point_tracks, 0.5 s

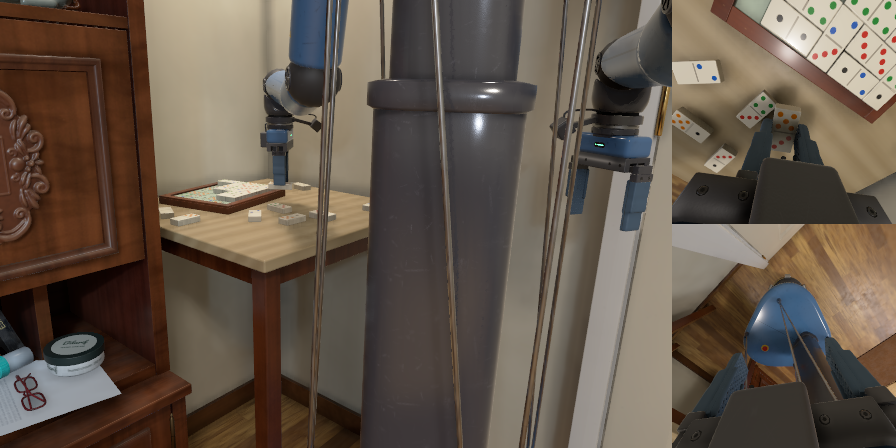R 411 -15 795, -2 96 26, 36 25 -90, 94. L -135 -110 1261, -1 96 27, 8 -26 96, 28. Base. Camera 1078, 2 -96 -26
0: (612.6, 135.1, 0.764)
1: (571.5, 205.0, 0.846)
2: (632.2, 222.4, 0.744)
10: (279.2, 128.7, 1.229)
11: (281.8, 176.4, 1.284)
12: (278.2, 179.9, 1.237)
base: (0.000, 0.000, 0.000)

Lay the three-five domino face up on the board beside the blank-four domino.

0: (612.4, 135.0, 0.764)
1: (571.3, 205.0, 0.847)
2: (632.0, 222.3, 0.744)
10: (225.9, 128.3, 1.247)
11: (222.2, 175.9, 1.292)
12: (233.1, 178.1, 1.266)
